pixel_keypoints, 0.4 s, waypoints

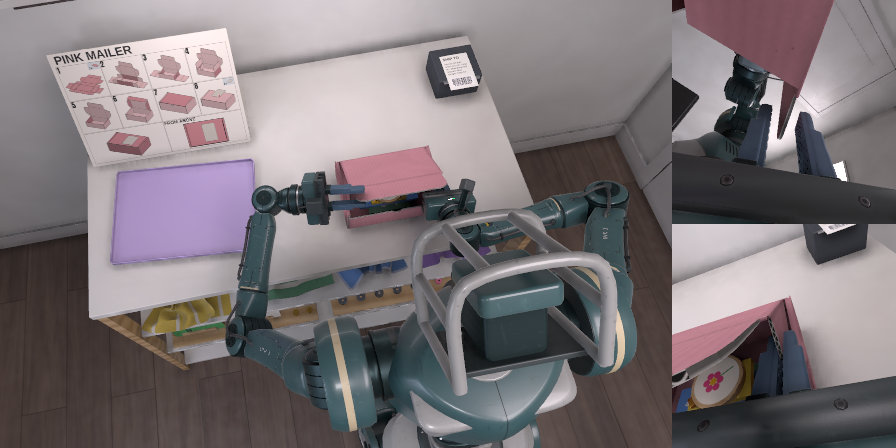R 238 -109 1279, -15 -67 72, 99 -11 11, 2. L 52 -60 1179, 99 -4 -15, -12 -85 -52, 24. Base. Camera 2032, -2 -41 -91

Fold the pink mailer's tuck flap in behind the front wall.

R614480500595431500602430500 L469462500522451505523463495 B500500500
